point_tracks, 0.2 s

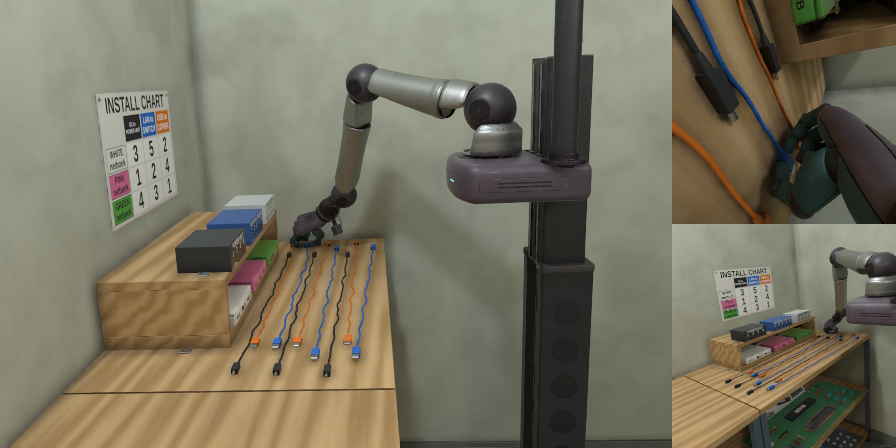R -91 71 1936, -1 67 74, -100 6 -6, 3, tips 17 34 105, 18 60 107, 7 44 70, -10 40 63, -21 40 57. Base. Camera 496, -5 -97 -22
0: (304.9, 219.9, 1.847)
1: (309.6, 245.6, 1.937)
2: (302.2, 246.0, 1.936)
3: (0.017, 0.034, 0.105)
4: (0.018, 0.060, 0.107)
5: (0.007, 0.044, 0.070)
6: (-0.010, 0.040, 0.063)
7: (-0.021, 0.040, 0.057)
base: (0.000, 0.000, 0.000)

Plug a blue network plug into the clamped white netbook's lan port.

0: (305.4, 220.2, 1.847)
1: (309.8, 246.0, 1.936)
2: (303.4, 246.3, 1.935)
3: (0.018, 0.045, 0.100)
4: (0.020, 0.048, 0.102)
5: (0.007, 0.043, 0.067)
6: (-0.010, 0.040, 0.060)
7: (-0.020, 0.039, 0.055)
